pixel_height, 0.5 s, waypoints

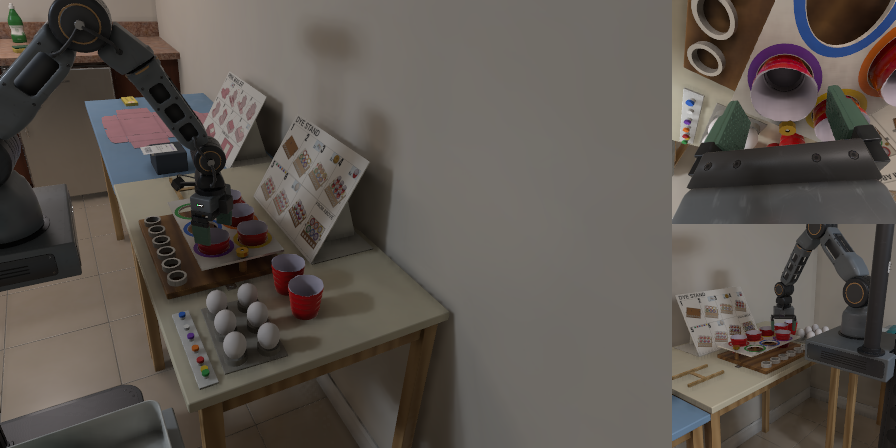R -257 594 995, 0 100 0, 29 0 96, 91. Base. Camera 705, 3 49 87, 100 -6 0

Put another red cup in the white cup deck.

R280244118500526500503 B500500500
